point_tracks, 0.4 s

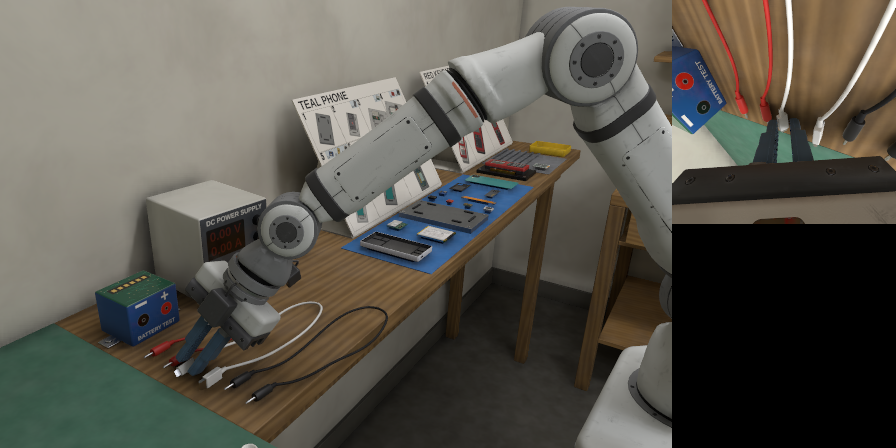R -185 174 724, -59 78 23, 72 63 -30, 14. Camera 454, 0 -93 -37
0: (242.9, 288.1, 0.697)
1: (183.3, 348.7, 0.729)
2: (200.1, 367.1, 0.719)

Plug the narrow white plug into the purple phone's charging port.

0: (212.5, 273.0, 0.724)
1: (181.4, 356.6, 0.738)
2: (191.8, 363.0, 0.728)
